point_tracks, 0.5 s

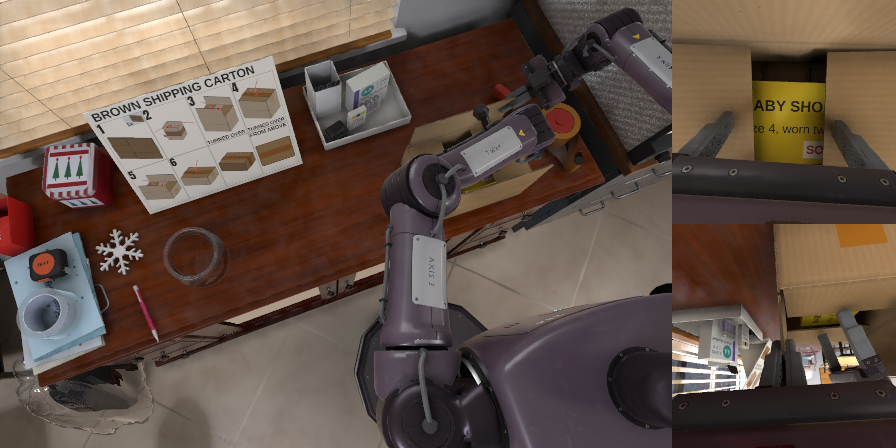R 402 -282 1020, -73 41 55, 32 91 -25, 3. L 325 -153 1039, -7 2 100, 96 -25 7, 110. Base. Camera 1065, 0 -27 -96
0: (552.7, 75.5, 0.954)
1: (500.3, 101.6, 1.023)
2: (504.3, 109.6, 1.017)
10: (488.7, 151.1, 0.919)
11: (492.5, 154.1, 1.043)
12: (442.5, 167.0, 1.034)
base: (0.000, 0.000, 0.000)

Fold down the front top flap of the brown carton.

0: (553.6, 75.6, 0.953)
1: (501.4, 102.3, 1.022)
2: (505.0, 109.3, 1.017)
10: (487.9, 151.6, 0.921)
11: (491.7, 154.6, 1.046)
12: (441.9, 167.6, 1.036)
